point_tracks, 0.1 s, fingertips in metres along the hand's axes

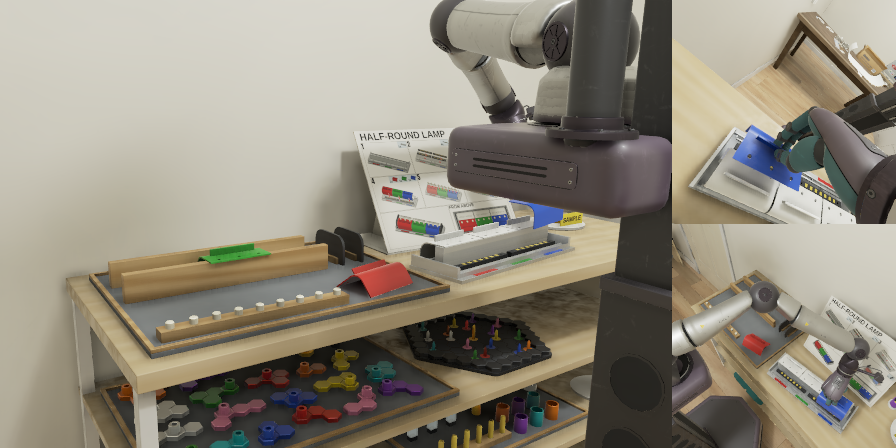R 460 -69 1384, 3 97 25, 65 17 -74, 0, tips 15 39 124, 24 53 126, 6 53 125, -10 43 56, -22 42 51. Base. Camera 369, 1 -98 -22
0: (543.0, 138.6, 1.354)
1: (535.9, 191.5, 1.391)
2: (543.9, 192.7, 1.377)
3 thumb: (0.015, 0.039, 0.124)
4 index: (0.024, 0.053, 0.126)
5 middle: (0.006, 0.053, 0.125)
6 ring: (-0.010, 0.043, 0.056)
7 little: (-0.022, 0.042, 0.051)
base: (0.000, 0.000, 0.000)

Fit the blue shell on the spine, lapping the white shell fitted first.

0: (543.6, 156.8, 1.364)
1: (536.5, 208.8, 1.402)
2: (544.4, 210.2, 1.387)
3 thumb: (0.016, 0.051, 0.120)
4 index: (0.022, 0.046, 0.123)
5 middle: (0.006, 0.047, 0.123)
7 little: (-0.021, 0.041, 0.052)
